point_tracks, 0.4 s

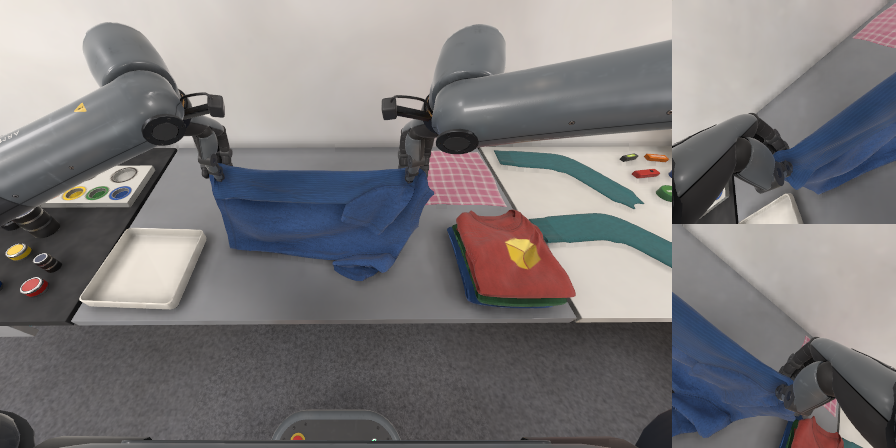R 141 -93 519, 2 78 63, 0 -63 78, 0, tips 17 44 121, 25 58 124, 6 57 124, -13 52 121. L -223 -95 517, 0 78 63, 0 63 -78, 0, tips 17 -44 120, 25 -60 124, 6 -57 124, -13 -53 121. Base. Head 0 50. Camera 1320, 0 -64 -77
0: (419.8, 109.6, 0.443)
1: (409.7, 177.3, 0.511)
2: (407.5, 172.2, 0.526)
3: (0.017, 0.044, 0.121)
4: (0.025, 0.058, 0.124)
5: (0.006, 0.057, 0.124)
6: (-0.013, 0.052, 0.121)
10: (199.0, 107.8, 0.441)
11: (217.0, 175.9, 0.509)
12: (220.5, 170.8, 0.525)
13: (0.017, -0.044, 0.120)
14: (0.025, -0.060, 0.124)
15: (0.006, -0.057, 0.124)
16: (-0.013, -0.053, 0.121)
base: (0.000, 0.000, 0.000)
head: (0.001, 0.873)

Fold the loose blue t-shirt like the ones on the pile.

0: (412.0, 117.2, 0.491)
1: (403.9, 178.5, 0.557)
2: (402.0, 173.9, 0.573)
3: (0.021, 0.069, 0.107)
4: (0.023, 0.039, 0.116)
5: (0.006, 0.048, 0.120)
6: (-0.013, 0.053, 0.121)
10: (211.3, 115.3, 0.487)
11: (226.3, 176.8, 0.555)
12: (229.2, 172.1, 0.570)
13: (0.021, -0.069, 0.107)
14: (0.023, -0.039, 0.115)
15: (0.006, -0.048, 0.120)
head: (0.001, 0.871)
